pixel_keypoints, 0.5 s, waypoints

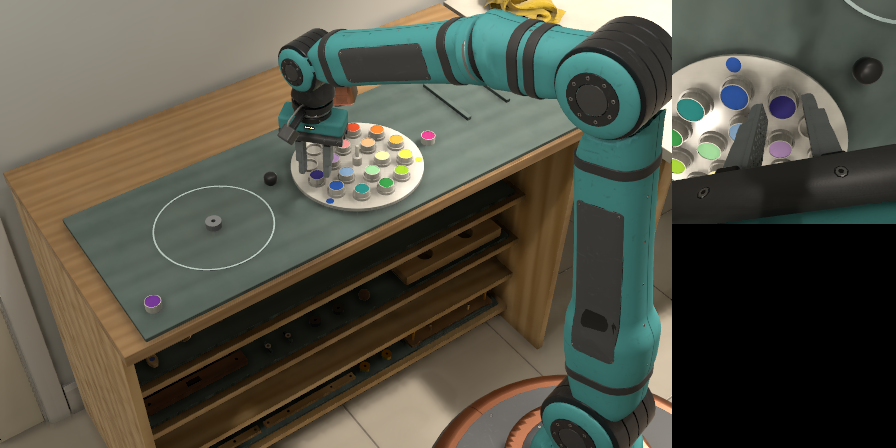R -37 -100 1656, 1 72 69, -97 -16 19, 33. Camera 1123, -2 -72 -69

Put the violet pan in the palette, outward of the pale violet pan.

R422372446443462447411450451
